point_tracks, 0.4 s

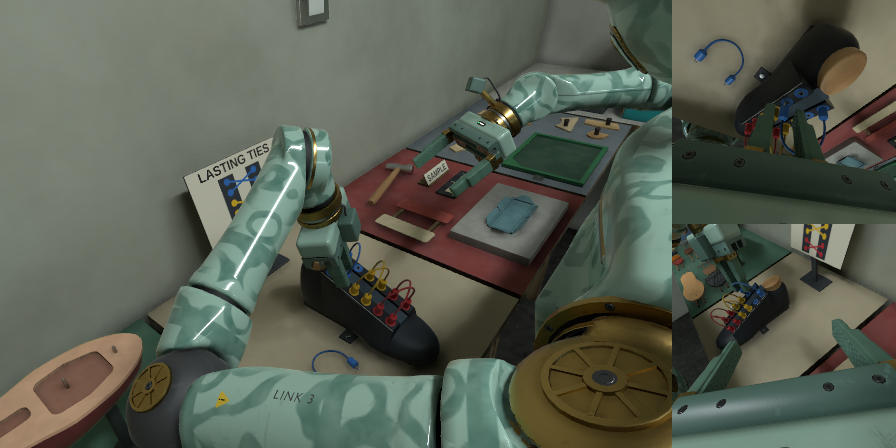R 177 -88 771, -77 63 4, -36 -49 80, 110. L 11 71 667, 26 71 65, 17 -70 69, 23. Base. Camera 549, -3 -83 -55
0: (491.2, 128.1, 0.766)
1: (458.7, 188.2, 0.719)
2: (417.9, 158.6, 0.823)
10: (319.3, 212.5, 0.589)
11: (344.4, 259.5, 0.682)
12: (339.8, 281.6, 0.653)
base: (0.000, 0.000, 0.000)

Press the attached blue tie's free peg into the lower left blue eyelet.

0: (491.2, 128.2, 0.766)
1: (458.7, 188.3, 0.719)
2: (417.9, 158.6, 0.823)
10: (319.7, 212.6, 0.590)
11: (343.6, 265.3, 0.675)
12: (341.4, 275.6, 0.661)
